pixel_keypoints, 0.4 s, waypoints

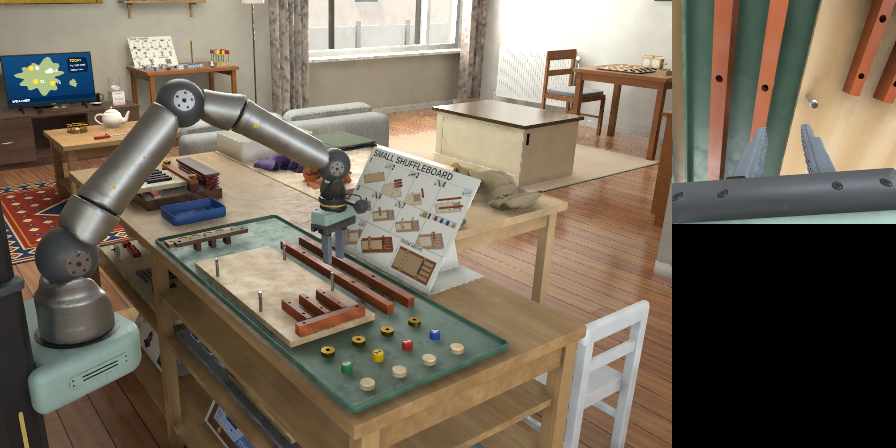R -6 76 1563, 0 94 33, -63 26 -73, 36. Base. Camera 693, 0 -94 -34

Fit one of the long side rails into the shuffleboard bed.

R500470532509535528490542536 B500500500
